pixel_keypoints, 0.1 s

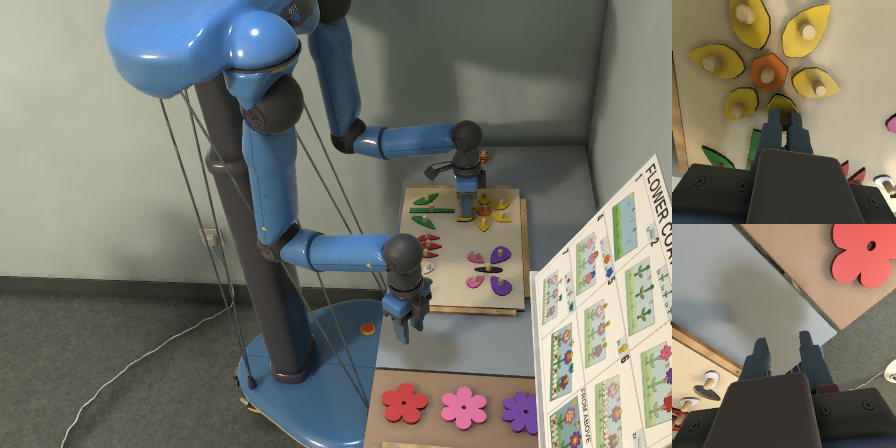R 153 221 1420, 13 75 65, -70 53 -47, 35. L 331 -36 1727, 13 75 65, -12 67 -74, 10. Base. Camera 1185, -13 -75 -65

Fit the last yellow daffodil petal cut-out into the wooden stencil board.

R569598500 L629423502629483504628475499 B500500500
